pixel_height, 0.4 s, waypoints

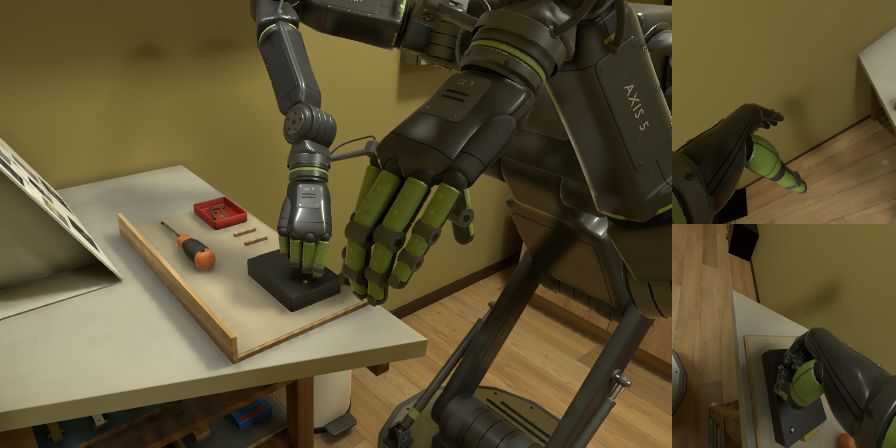R -20 436 711, 0 100 0, 1 0 -100, 0, tips 18 36 106, 19 56 108, 6 44 74, -10 40 66, -22 39 60. L 64 206 370, 0 100 0, 80 0 60, 96, tips 15 12 123, 21 -106 124, 4 -106 125, -13 -107 122, -28 -104 102. Base. Camera 470, 1 44 90, 100 -2 0

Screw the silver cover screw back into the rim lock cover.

R316272034t500503499i501496498m500500495r500501496l501501496 L412250265 B500500500
